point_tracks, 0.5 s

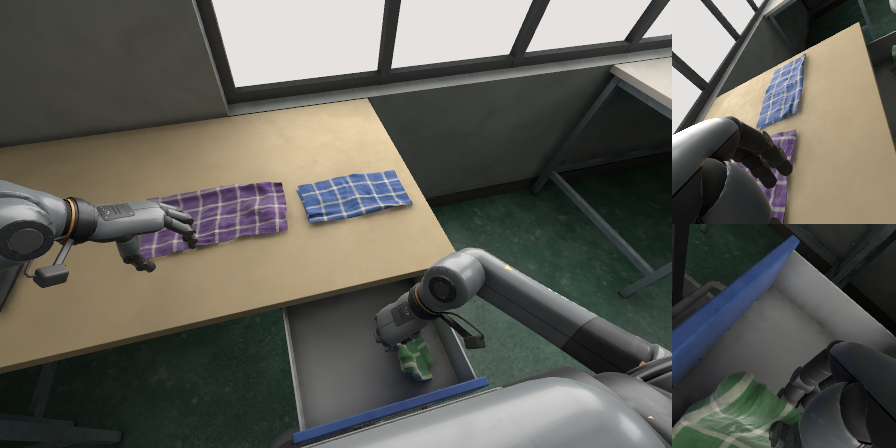R 137 241 628, 24 54 81, -94 33 6, 0, tips 18 45 120, 25 60 124, 6 60 124, -13 55 121. L -299 50 540, 3 58 81, -72 58 -38, 59, tips 17 -9 124, 27 -85 125, 6 -85 125, -16 -85 121. Base. Head -14 52. Camera 1353, 0 -61 -80
0: (396.1, 323.1, 0.532)
1: (405.3, 337.3, 0.628)
2: (396.2, 340.3, 0.629)
3: (0.018, 0.045, 0.120)
4: (0.025, 0.060, 0.124)
5: (0.006, 0.060, 0.124)
6: (-0.013, 0.055, 0.121)
10: (128.4, 209.4, 0.442)
11: (146.6, 264.9, 0.525)
12: (188.1, 237.7, 0.555)
13: (0.017, -0.009, 0.124)
14: (0.027, -0.085, 0.125)
15: (0.006, -0.085, 0.125)
16: (-0.016, -0.085, 0.121)
base: (0.000, 0.000, 0.000)
head: (-0.246, 0.907)

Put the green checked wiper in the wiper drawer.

0: (377.6, 332.8, 0.551)
1: (389.3, 345.2, 0.647)
2: (380.5, 348.1, 0.648)
3: (0.020, 0.060, 0.112)
4: (0.024, 0.046, 0.119)
5: (0.006, 0.053, 0.121)
10: (128.4, 209.5, 0.442)
11: (146.6, 264.9, 0.524)
12: (188.2, 237.7, 0.555)
15: (0.006, -0.084, 0.125)
16: (-0.016, -0.084, 0.121)
head: (-0.245, 0.906)
